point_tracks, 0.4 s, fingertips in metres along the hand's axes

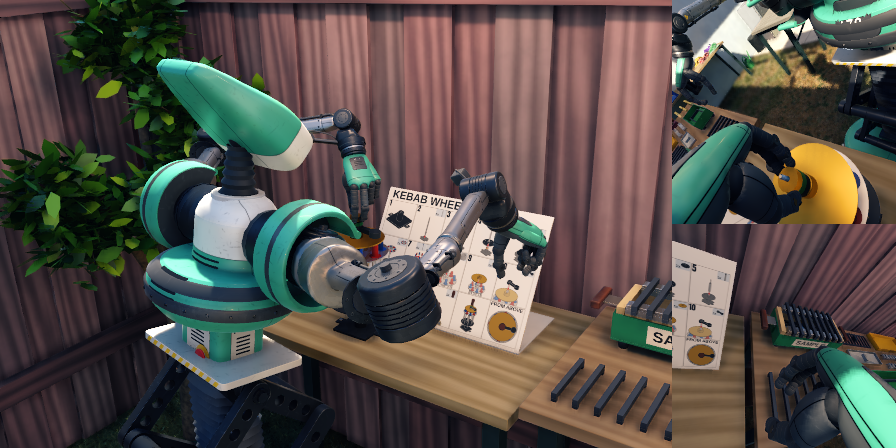R 334 85 1375, -3 87 50, 92 -17 34, 34, tips 15 22 124, 24 71 126, 6 71 126, -10 40 66, -22 39 59. L 47 -22 1697, 4 93 36, -26 -34 90, 24, tips 15 -25 124, 25 -65 126, 6 -64 125, -10 -43 56, -22 -41 51. Base. Camera 888, -5 -93 -36
0: (521.7, 212.7, 1.316)
1: (499.8, 270.8, 1.366)
2: (523.7, 265.4, 1.385)
3 thumb: (0.015, 0.022, 0.124)
4 index: (0.024, 0.071, 0.126)
5 middle: (0.006, 0.071, 0.126)
6 ring: (-0.010, 0.040, 0.066)
7 little: (-0.022, 0.039, 0.059)
10: (353.5, 164.1, 1.654)
11: (352.6, 210.5, 1.717)
12: (358.0, 216.7, 1.677)
13 thumb: (0.015, -0.025, 0.124)
14 index: (0.025, -0.065, 0.126)
15 middle: (0.006, -0.064, 0.125)
16 ring: (-0.010, -0.043, 0.056)
17 little: (-0.022, -0.041, 0.051)
base: (0.000, 0.000, 0.000)

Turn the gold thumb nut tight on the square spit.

0: (521.0, 212.5, 1.316)
1: (499.3, 270.6, 1.366)
2: (523.1, 265.2, 1.385)
3 thumb: (0.015, 0.023, 0.124)
7 little: (-0.021, 0.040, 0.059)
10: (353.3, 163.9, 1.654)
11: (344.2, 212.0, 1.709)
12: (366.1, 214.8, 1.685)
13 thumb: (0.016, -0.021, 0.124)
14 index: (0.025, -0.071, 0.126)
15 middle: (0.006, -0.073, 0.125)
16 ring: (-0.010, -0.042, 0.060)
17 little: (-0.021, -0.039, 0.055)
